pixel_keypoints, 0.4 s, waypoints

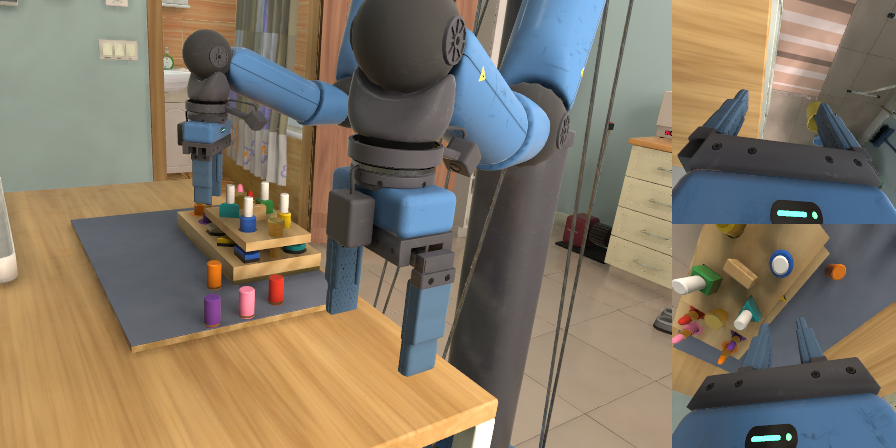R -216 -54 950, -7 94 33, -14 32 -94, 35. L 33 82 459, -7 94 32, 53 31 -79, 94. Base. Camera 409, 7 -94 -32

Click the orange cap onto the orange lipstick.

R378430417379532421378552417 L554436500 B500500500
